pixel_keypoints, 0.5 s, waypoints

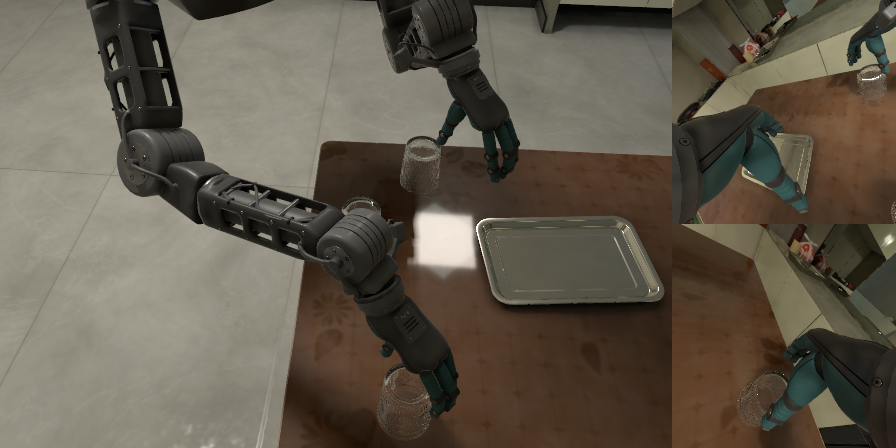R 111 206 842, 1 69 72, 72 50 -49, 91, tips 15 -7 125, 21 100 125, 4 100 125, -12 101 122. L 216 -110 990, 0 69 72, -65 -54 52, 96, tips 15 12 123, 21 -106 124, 4 -106 125, -13 -107 122. Base. Camera 1623, 0 -69 -72

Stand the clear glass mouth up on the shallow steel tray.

R579685549544719542602789547t500501499i500499500m500500500r500500500 L644304500 B500500500
